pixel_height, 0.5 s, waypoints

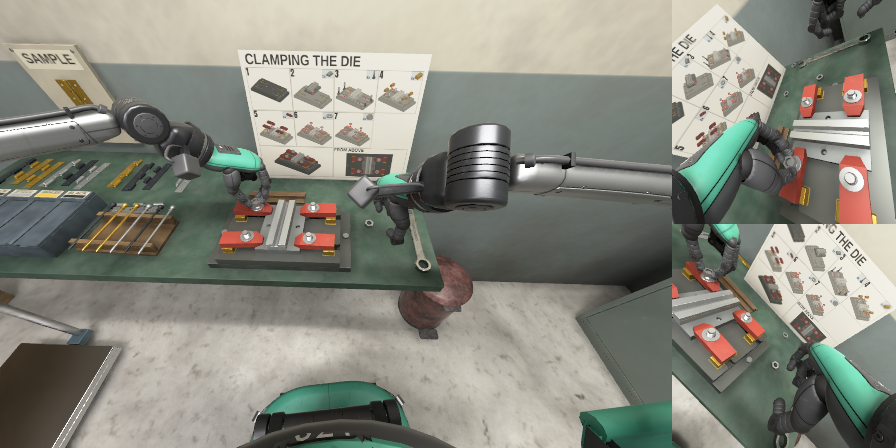R 94 319 271, 0 100 0, -21 0 98, 28, tips 17 17 106, 16 77 107, 6 44 74, -10 40 66, -22 39 60. L -172 339 358, -1 100 1, -79 0 -62, 11, tips 16 -31 124, 24 -59 126, 6 -56 125, -10 -43 56, -22 -42 51. Base. Camera 427, 1 76 65, 100 -1 0

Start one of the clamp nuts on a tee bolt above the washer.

R383223108500500500501t500500500i500500500m500500500r500500500l500499500 L255198087500577499489t501485496i498510496m500505498r500500500l501501501 B500500500
